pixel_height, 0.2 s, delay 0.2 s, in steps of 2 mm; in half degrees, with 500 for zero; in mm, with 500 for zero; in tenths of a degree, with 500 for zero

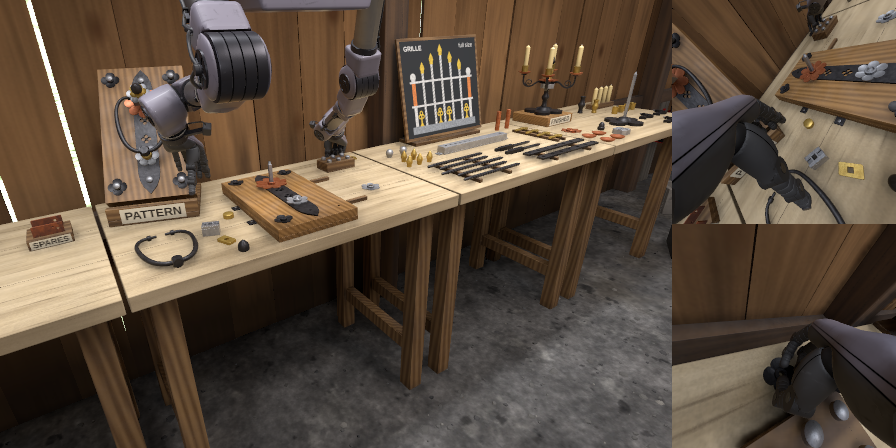R -46 500 1630, -24 97 5, 23 0 97, 4, tips 16 32 108, 22 58 109, 5 44 74, -11 40 65, -27 38 59. L -345 349 993, 0 100 0, 5 0 -100, 96, tips 15 12 123, 26 -105 124, 5 -106 125, -16 -106 122, -40 -102 103. Base. Camera 1323, -1 43 90, 100 3 0

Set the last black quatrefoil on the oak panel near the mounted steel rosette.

R326152426500500500496t501506499i500494498m500500495r500500496l500500496 L197181487 B500500500
